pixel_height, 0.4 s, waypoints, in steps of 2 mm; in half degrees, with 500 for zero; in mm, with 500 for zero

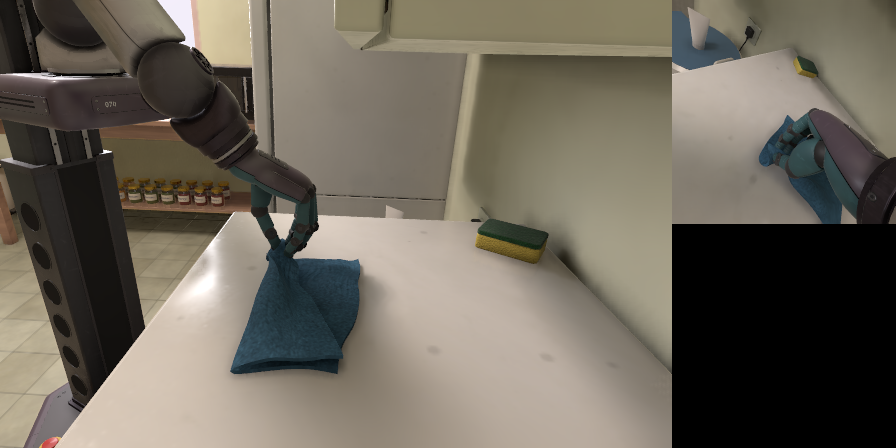R -63 242 498, 0 100 0, 98 0 22, 3, tips 17 36 124, 21 54 125, 4 54 125, -13 49 122, -27 50 109. Camera 1135, 1 39 92, 100 -3 0

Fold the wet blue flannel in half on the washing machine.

R302235452500510500497t500516494i499490496m500495498r500498499l500499500
